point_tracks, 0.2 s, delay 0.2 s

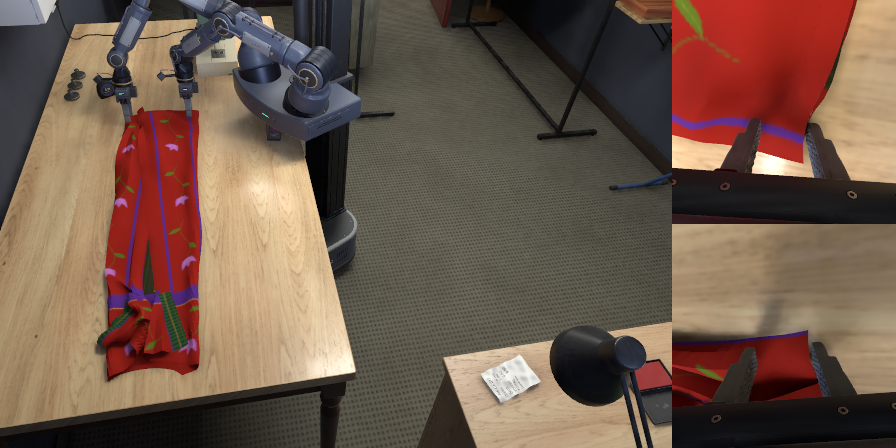R -804 -419 2007, -4 84 53, -19 -53 83, 52. L -581 -446 2047, -3 85 53, -19 -53 83, 44. Base. Camera 1980, 4 -70 -71
0: (122.0, 84.6, 1.942)
1: (126.4, 118.5, 1.977)
2: (129.0, 111.8, 2.036)
10: (184.4, 80.2, 1.983)
11: (188.6, 107.6, 2.073)
12: (187.9, 113.1, 2.021)
base: (0.000, 0.000, 0.000)

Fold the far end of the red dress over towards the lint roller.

0: (121.4, 85.0, 1.942)
1: (126.1, 118.5, 1.980)
2: (128.6, 112.7, 2.033)
10: (184.1, 80.4, 1.984)
11: (188.3, 108.3, 2.070)
12: (187.6, 113.0, 2.024)
base: (0.000, 0.000, 0.001)
